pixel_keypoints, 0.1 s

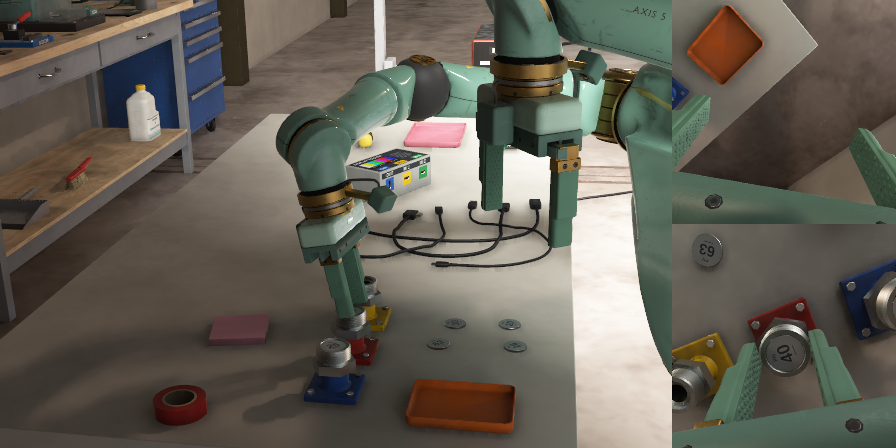R 20 98 1246, 23 94 24, -37 31 -88, 39. L 182 -9 939, 4 94 33, 37 29 -88, 110. Camera 582, -4 -94 -33

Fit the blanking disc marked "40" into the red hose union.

R493483501523600503505629499 L689302500
